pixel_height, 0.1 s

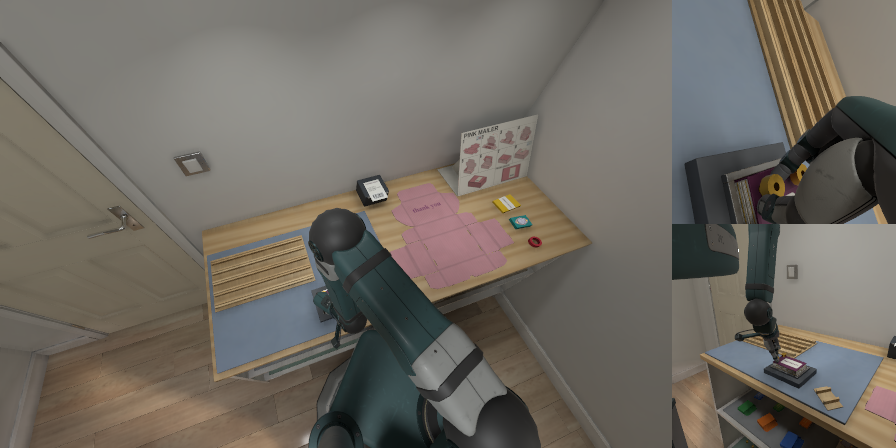R -29 949 266, 12 97 19, -81 -2 59, 5, tips 14 33 123, 16 61 125, 7 44 65. Base. Head 26 57. Camera 1023, 0 84 54, 100 0 0

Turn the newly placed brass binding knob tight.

R327304074477546523495t503509497i502488496m500501497 E499500
